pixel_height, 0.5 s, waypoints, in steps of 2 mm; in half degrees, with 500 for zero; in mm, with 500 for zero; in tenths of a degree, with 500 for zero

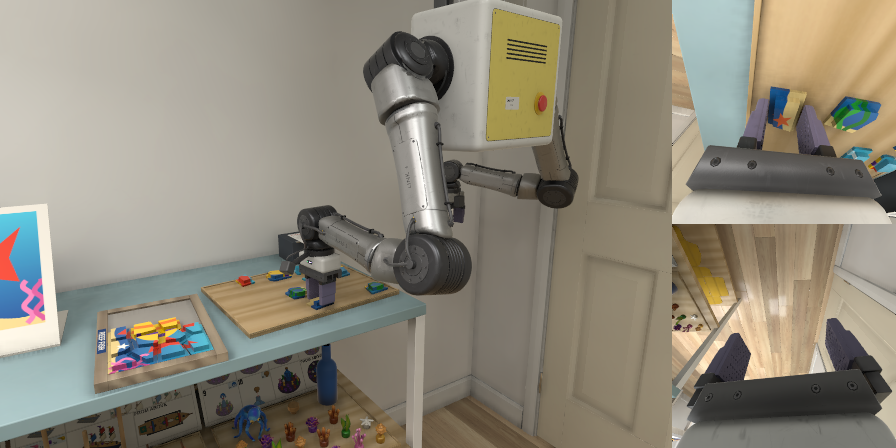R 381 347 1493, 0 100 0, 77 0 64, 94. L -43 395 969, 0 100 0, -62 1 78, 38. Base. Camera 1287, 0 23 97, 100 2 0

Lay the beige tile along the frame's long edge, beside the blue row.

R448220470 L320296443500501501483 B500500500
